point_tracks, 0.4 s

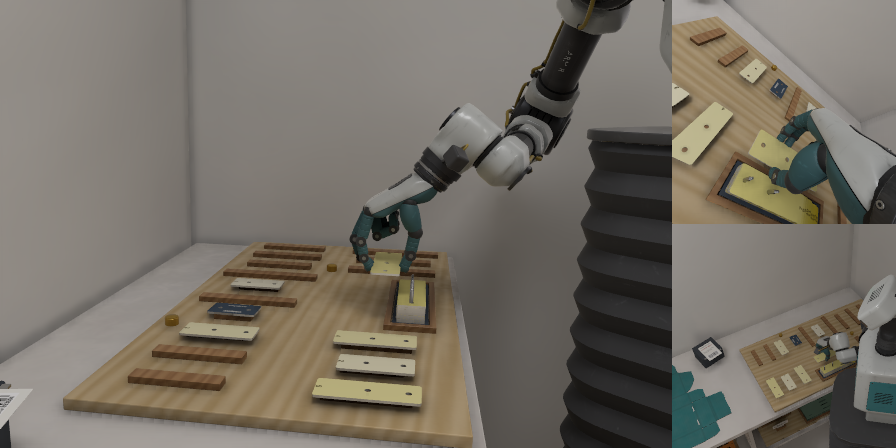R 76 57 931, -5 98 20, -99 -7 13, 36, tips 15 21 124, 24 72 125, 7 72 125, -10 43 56, -22 42 51. Base. Camera 341, 2 -98 -20
0: (390.5, 181.8, 0.907)
1: (404.3, 262.6, 0.927)
2: (366.7, 259.6, 0.935)
3: (0.015, 0.021, 0.124)
4: (0.024, 0.072, 0.125)
5: (0.007, 0.072, 0.125)
6: (-0.010, 0.043, 0.056)
7: (-0.022, 0.042, 0.051)
base: (0.000, 0.000, 0.000)

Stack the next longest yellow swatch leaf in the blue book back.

0: (411.4, 185.8, 0.913)
1: (419.7, 265.5, 0.935)
2: (392.1, 263.3, 0.940)
3: (0.016, 0.043, 0.119)
4: (0.022, 0.061, 0.123)
5: (0.006, 0.061, 0.121)
6: (-0.010, 0.043, 0.055)
7: (-0.021, 0.042, 0.051)
